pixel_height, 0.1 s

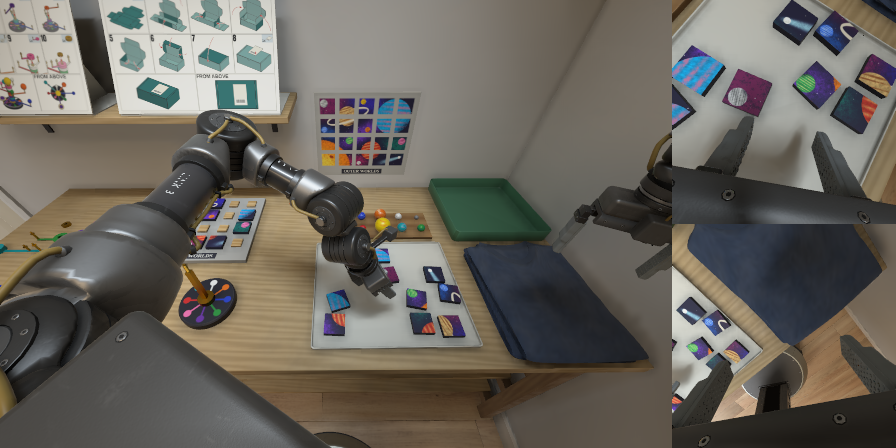R 462 340 279, 0 100 0, 88 0 -48, 110. L 119 532 357, 48 86 18, 35 0 -94, 60. Base. Head 29 43. Camera 611, 0 68 73, 100 0 0

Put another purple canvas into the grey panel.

R599256271 L406293071501512494500 B500500500
